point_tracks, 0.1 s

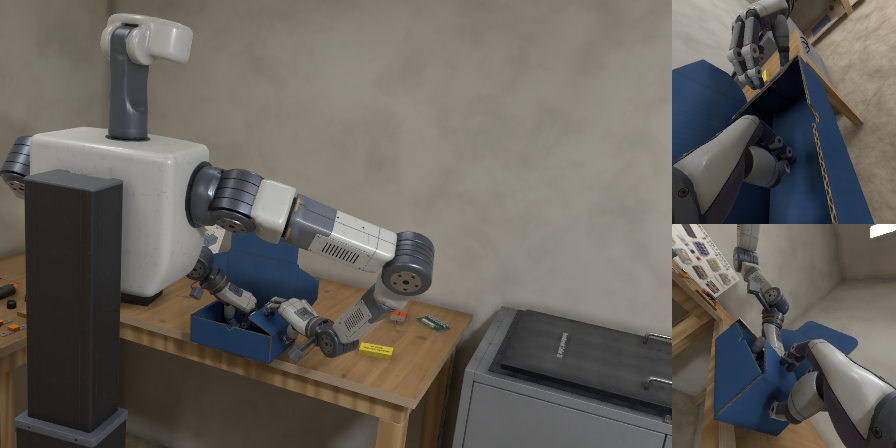R -145 253 1725, -46 40 80, -49 -86 15, 54, tips 15 14 124, 24 85 125, 6 81 125, -10 40 65, -21 39 59. L -245 283 1812, -1 90 44, -100 -4 5, 0, tips 12 -43 121, 24 -44 124, 5 -53 126, -10 -42 60, -21 -40 54. Base. Camera 1630, 10 -96 -26
0: (296.4, 310.5, 1.629)
1: (283.6, 338.2, 1.719)
2: (269.3, 311.8, 1.730)
3: (0.015, 0.014, 0.124)
4: (0.024, 0.085, 0.125)
5: (0.006, 0.081, 0.125)
6: (-0.010, 0.040, 0.065)
7: (-0.021, 0.039, 0.059)
10: (238.8, 292.3, 1.759)
11: (237.2, 331.5, 1.812)
12: (244.8, 331.8, 1.811)
13: (0.012, -0.043, 0.121)
14: (0.024, -0.044, 0.124)
15: (0.005, -0.053, 0.126)
16: (-0.010, -0.042, 0.060)
17: (-0.021, -0.040, 0.054)
base: (0.000, 0.000, 0.000)

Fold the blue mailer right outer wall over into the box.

0: (290.6, 304.7, 1.639)
1: (281.3, 334.9, 1.723)
2: (269.5, 319.6, 1.735)
3: (0.016, 0.029, 0.122)
4: (0.023, 0.074, 0.125)
5: (0.006, 0.074, 0.124)
6: (-0.010, 0.040, 0.062)
7: (-0.021, 0.039, 0.056)
10: (238.2, 295.1, 1.761)
11: (236.2, 334.1, 1.814)
12: (243.8, 334.6, 1.813)
13: (0.014, -0.042, 0.121)
14: (0.027, -0.051, 0.126)
15: (0.005, -0.053, 0.125)
17: (-0.021, -0.041, 0.054)
